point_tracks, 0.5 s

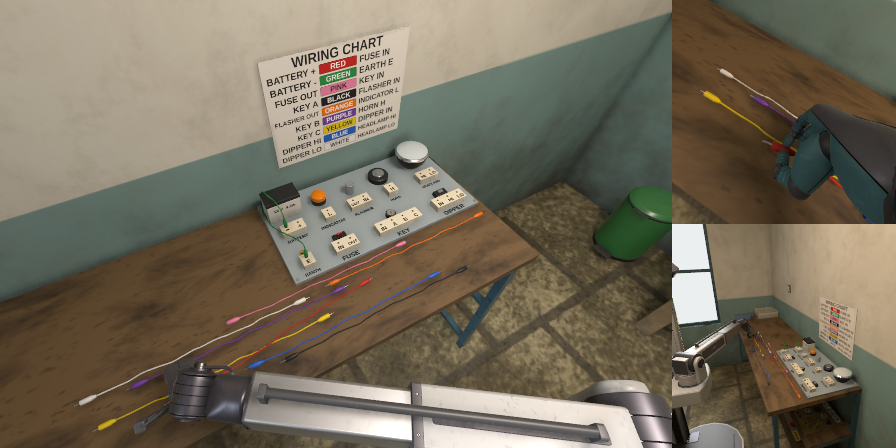R -347 388 749, -17 79 58, -54 -57 62, 0, tips 18 37 104, 19 57 103, 7 32 73, -8 28 67, -17 30 58. Base. Camera 841, -3 -65 -76
0: (173.7, 367.2, 0.679)
1: (180.8, 400.4, 0.743)
2: (178.6, 392.4, 0.755)
3: (0.018, 0.037, 0.104)
4: (0.019, 0.057, 0.103)
5: (0.007, 0.032, 0.073)
6: (-0.008, 0.028, 0.067)
7: (-0.017, 0.030, 0.058)
base: (0.000, 0.000, 0.000)

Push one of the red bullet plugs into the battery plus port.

0: (176.7, 328.2, 0.616)
1: (202.1, 359.0, 0.696)
2: (195.8, 353.9, 0.704)
3: (0.018, 0.043, 0.100)
4: (0.020, 0.051, 0.099)
5: (0.007, 0.033, 0.071)
6: (-0.008, 0.029, 0.063)
7: (-0.017, 0.031, 0.058)
